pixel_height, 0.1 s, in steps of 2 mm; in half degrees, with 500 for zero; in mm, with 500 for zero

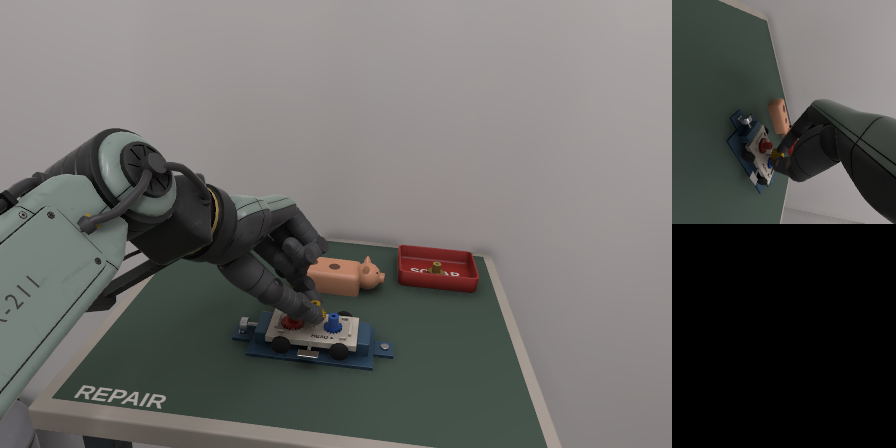R -9 314 456, 66 75 5, 2 -8 100, 0, tips 19 41 149, 22 68 151, 8 53 81, -14 50 71. Camera 1173, 3 43 90, 100 -6 0

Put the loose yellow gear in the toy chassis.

R309299429501497501499t501506499i501494499m500500500r500500500
